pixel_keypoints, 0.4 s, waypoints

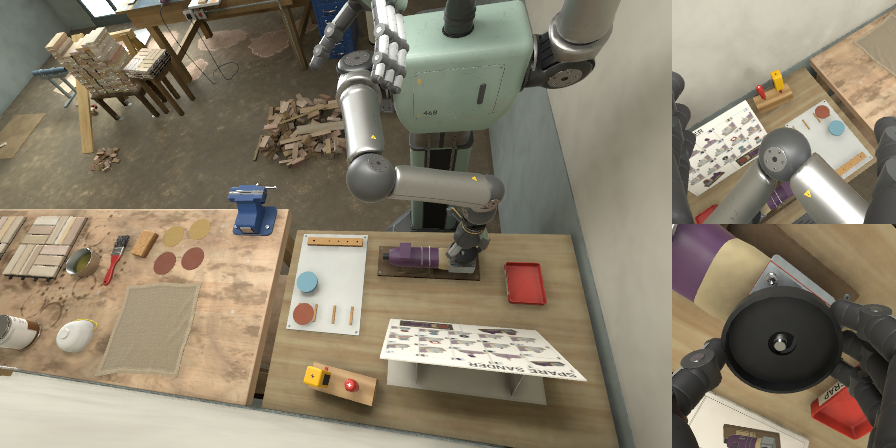R 394 82 1016, 16 51 85, 83 -53 16, 75, tips 0 -48 145, 23 39 147, 0 45 146, -23 38 147. L 21 -232 492, -33 90 29, -68 -44 59, 126, tips 0 76 145, 23 -74 147, 0 -74 147, -23 -74 147. Base. Camera 1087, -21 -48 -85

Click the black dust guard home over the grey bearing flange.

R633511503616550503636529502t500540490i500477496m500477497r500476495 L543138499482255499551278499
